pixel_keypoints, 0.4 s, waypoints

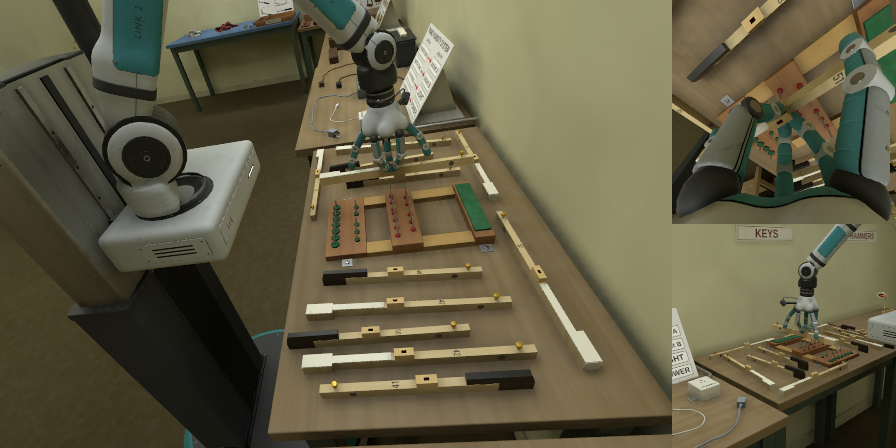R 127 -140 823, 22 76 61, -2 63 -78, 7, tips 0 -12 146, 89 -29 145, 6 9 146, -5 10 146, -90 -29 145. Base. Camera 537, -17 -77 -61

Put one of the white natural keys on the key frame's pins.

R549376361557447381559462364t500529477i500500500m485475478r514475480l500500500 B500500500
